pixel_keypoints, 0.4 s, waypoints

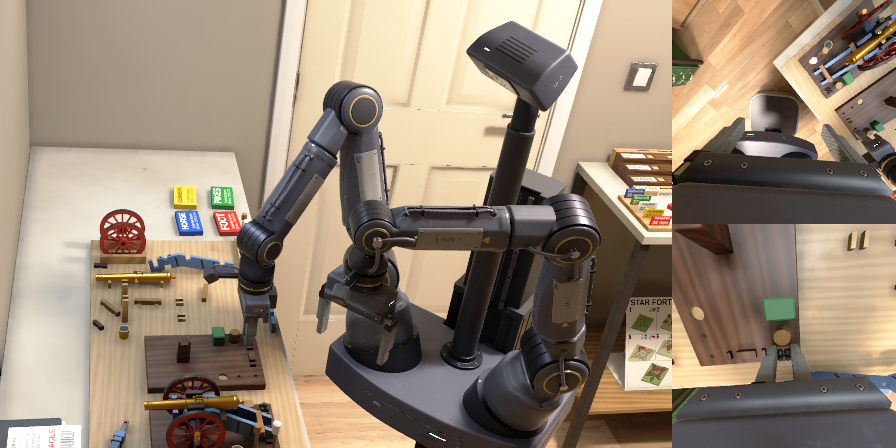R -175 225 1890, -14 85 51, -21 -53 82, 19. L 27 195 1573, -14 85 51, -83 -38 41, 110. Base. Camera 1208, 14 -85 -50

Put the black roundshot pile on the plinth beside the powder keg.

R418592500414677498410654502 L526585500483648500548697500 B500500500
